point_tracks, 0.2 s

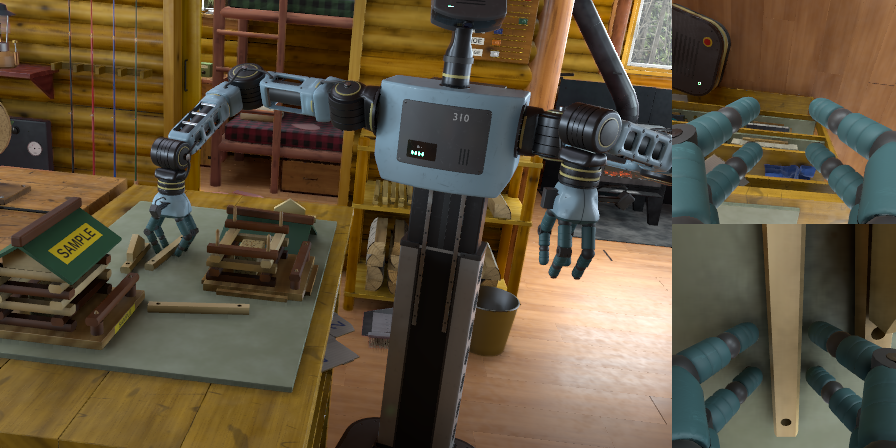R -380 52 1561, -8 94 34, -97 -14 17, 32, tips 18 -24 131, 19 24 131, -19 24 131, -19 -24 131. L 360 64 1080, -8 94 34, 2 34 -94, 32, tips 19 24 131, 19 -24 131, -19 -24 131, -19 24 131. Base. Camera 629, 8 -94 -34
0: (170.5, 196.3, 1.520)
1: (181.2, 247.4, 1.556)
2: (160.1, 244.0, 1.565)
3: (0.018, -0.024, 0.131)
4: (0.019, 0.024, 0.131)
5: (-0.019, 0.024, 0.131)
6: (-0.019, -0.024, 0.131)
10: (575.3, 191.2, 1.040)
11: (565.7, 269.3, 1.056)
12: (554.7, 256.5, 1.105)
13: (0.019, 0.024, 0.131)
14: (0.019, -0.024, 0.131)
15: (-0.019, -0.024, 0.131)
16: (-0.019, 0.024, 0.131)
base: (0.000, 0.000, 0.000)

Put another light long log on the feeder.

0: (170.5, 197.0, 1.521)
1: (178.6, 247.6, 1.558)
2: (162.6, 245.0, 1.564)
3: (0.018, -0.021, 0.130)
4: (0.019, 0.018, 0.129)
5: (-0.019, 0.018, 0.129)
6: (-0.019, -0.018, 0.129)
10: (575.1, 191.1, 1.040)
11: (565.5, 269.2, 1.056)
12: (554.5, 256.5, 1.105)
14: (0.019, -0.024, 0.130)
